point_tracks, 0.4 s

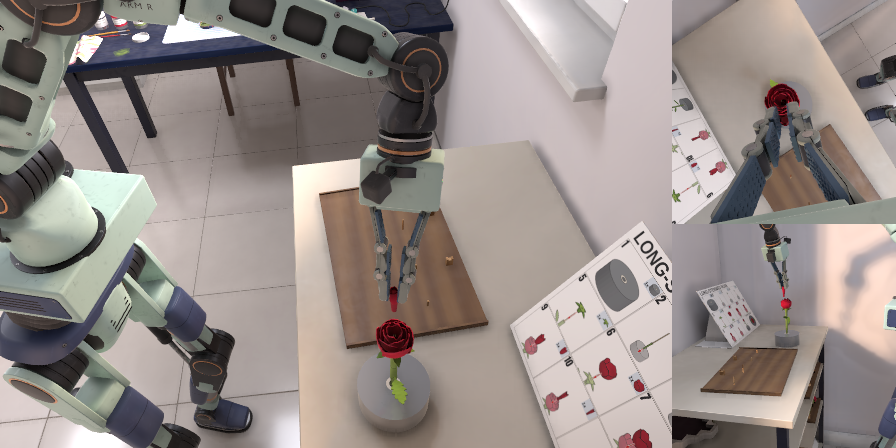R 78 81 659, -1 90 43, -98 -10 19, 11. Base. Camera 1629, -8 -68 -73
0: (399.3, 200.6, 0.608)
1: (404.9, 285.1, 0.656)
2: (381.8, 282.3, 0.662)
base: (0.000, 0.000, 0.000)

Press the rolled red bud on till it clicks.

0: (399.7, 216.1, 0.597)
1: (403.9, 300.3, 0.646)
2: (383.7, 297.6, 0.652)
